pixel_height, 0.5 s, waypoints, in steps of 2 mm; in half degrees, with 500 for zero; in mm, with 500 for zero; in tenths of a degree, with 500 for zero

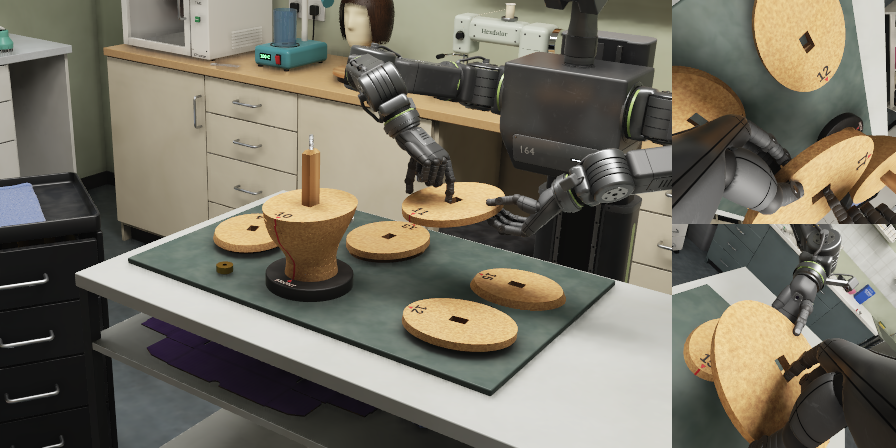R 175 537 1550, 1 100 -1, 81 -1 -59, 45, tips 13 0 105, 13 78 105, 5 38 53, -9 36 47, -18 35 43. L 277 547 1498, -90 -7 44, 10 -99 7, 8, tips 14 -29 104, 18 -51 105, 3 -49 105, -11 -46 102, -23 -47 92. Base. Camera 1591, 1 36 93, 100 -2 0

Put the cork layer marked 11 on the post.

R430180536500502500508t500494500i500507500m500499508r500498506l500499503 L491208522500500500492t499485495i499508498m500503499r501502499l500500500 B500500500
